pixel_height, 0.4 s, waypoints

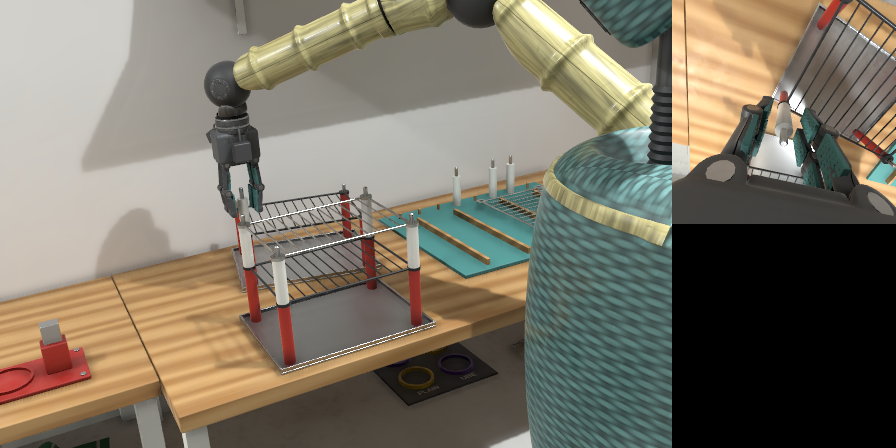R -220 470 1374, 0 100 0, 91 0 41, 39. Base. Camera 651, -3 36 93, 100 8 0

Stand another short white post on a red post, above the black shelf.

R243176231 B500500500
